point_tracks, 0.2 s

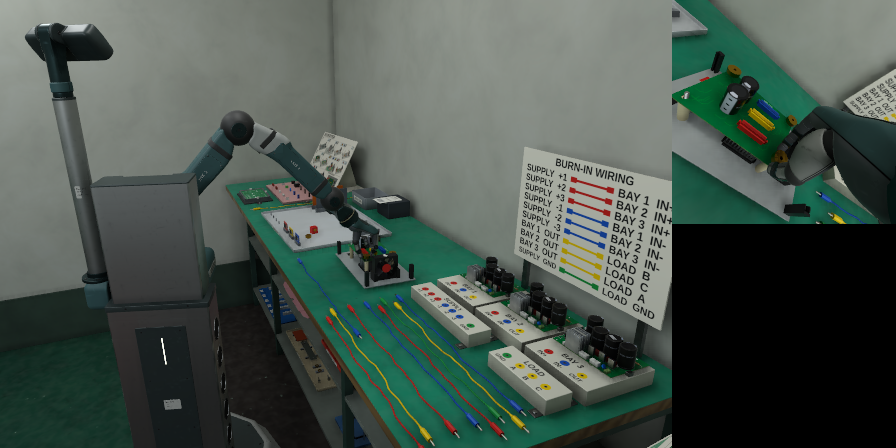R 101 100 1662, 3 94 33, 97 -11 22, 10, tips 15 29 124, 15 63 126, 6 44 68. Base. Camera 1527, -3 -94 -33
0: (365.0, 218.9, 1.622)
1: (361.1, 253.6, 1.659)
2: (369.8, 252.5, 1.665)
3: (0.015, 0.029, 0.124)
4: (0.015, 0.063, 0.126)
5: (0.006, 0.044, 0.068)
base: (0.000, 0.000, 0.000)

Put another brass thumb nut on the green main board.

0: (365.0, 218.8, 1.622)
1: (362.5, 253.3, 1.659)
2: (368.3, 252.5, 1.664)
3: (0.015, 0.033, 0.123)
4: (0.016, 0.057, 0.125)
